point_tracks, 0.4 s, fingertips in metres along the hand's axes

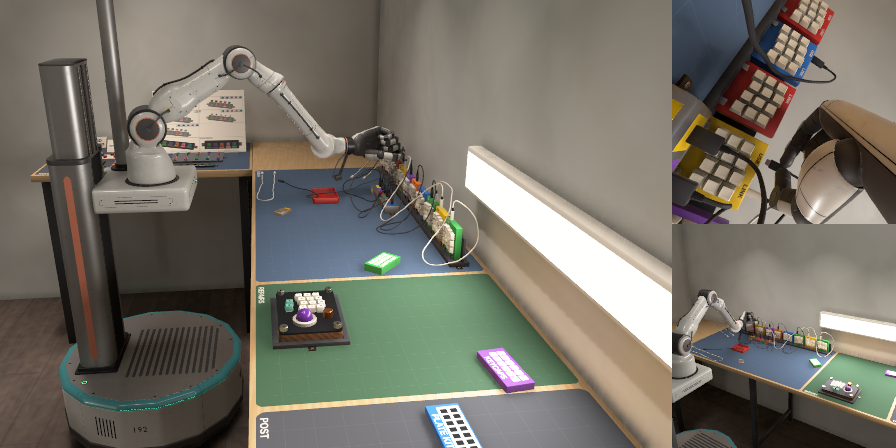R 247 -246 2153, 92 23 -32, 39 -38 84, 0, tips 25 54 155, 26 78 156, 9 63 89, -15 61 80, -31 59 73. Base. Camera 659, 1 -94 -35
0: (372.3, 147.9, 2.191)
1: (402.8, 155.2, 2.144)
2: (404.5, 153.6, 2.161)
3 thumb: (0.025, 0.054, 0.155)
4 index: (0.026, 0.078, 0.156)
5 middle: (0.009, 0.063, 0.089)
6 ring: (-0.015, 0.061, 0.080)
7 little: (-0.031, 0.059, 0.073)
base: (0.000, 0.000, 0.000)

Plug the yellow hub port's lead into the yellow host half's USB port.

0: (372.7, 148.1, 2.192)
1: (403.2, 155.3, 2.145)
2: (404.9, 153.7, 2.162)
3 thumb: (0.028, 0.070, 0.145)
4 index: (0.028, 0.068, 0.152)
5 middle: (0.009, 0.064, 0.087)
6 ring: (-0.015, 0.062, 0.078)
7 little: (-0.031, 0.060, 0.071)
